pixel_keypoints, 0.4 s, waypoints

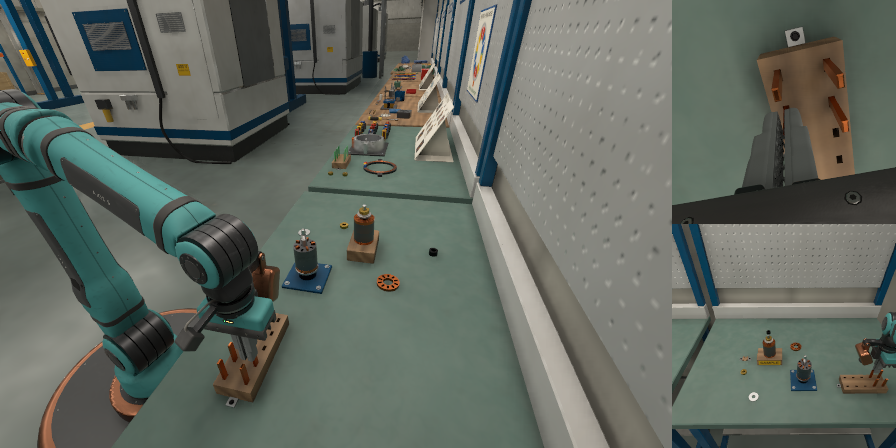R -156 228 539, 3 85 52, -97 -9 21, 4. Camera 555, -3 -85 -52

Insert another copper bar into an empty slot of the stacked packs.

R394580460414661466404657465
